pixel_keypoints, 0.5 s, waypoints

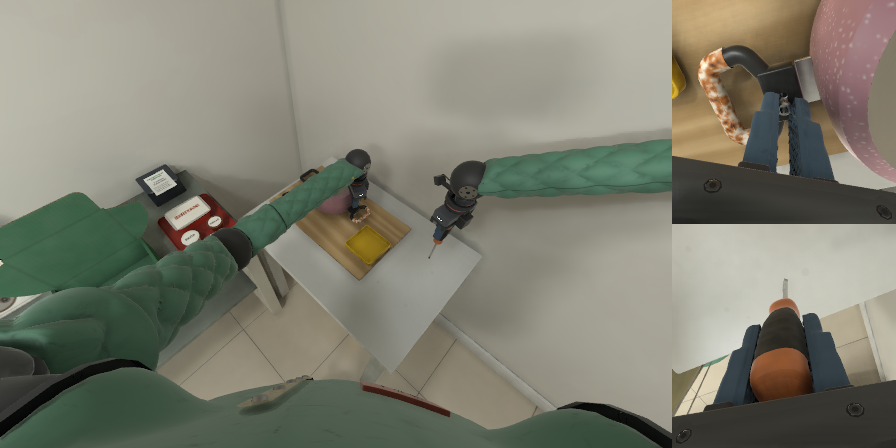R 304 24 793, 0 59 81, 83 -45 33, 29. L 73 -83 1095, 0 59 81, -27 -78 56, 9. Base. Head 5 53. Camera 1661, 0 -59 -81

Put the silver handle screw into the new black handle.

R619471500602513506607508494 L518418455516451457517455462 B500500500 E500500
